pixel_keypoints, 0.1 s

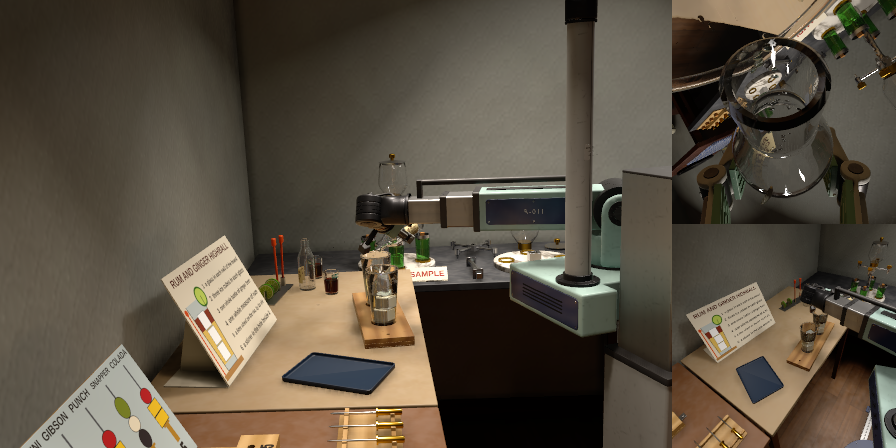R 185 24 1905, 44 25 86, -67 -54 50, 49. Base. Camera 614, -6 -98 -20

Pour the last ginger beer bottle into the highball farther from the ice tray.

R553492506573527505560509503 B500500500
